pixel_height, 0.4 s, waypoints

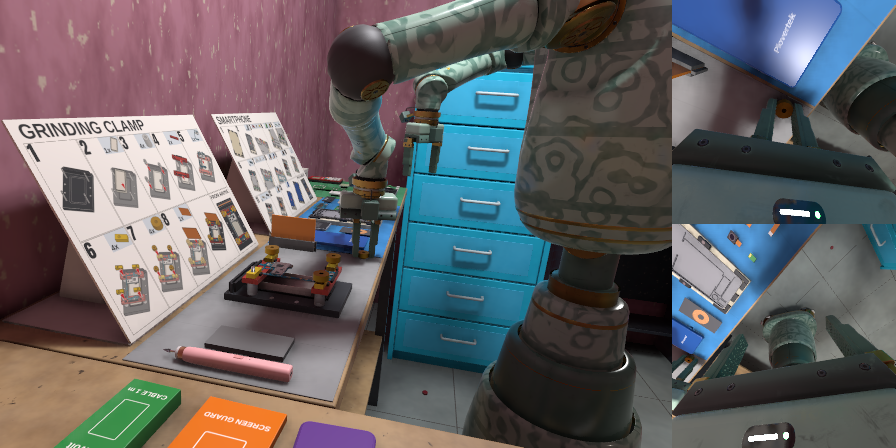R 236 160 1166, 0 100 0, 70 0 71, 110. L 77 293 862, 0 100 0, 100 0 6, 22. Base. Camera 310, 2 27 96, 100 -7 0

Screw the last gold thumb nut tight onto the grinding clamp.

R419169149 L359239044500460500490 B500500500
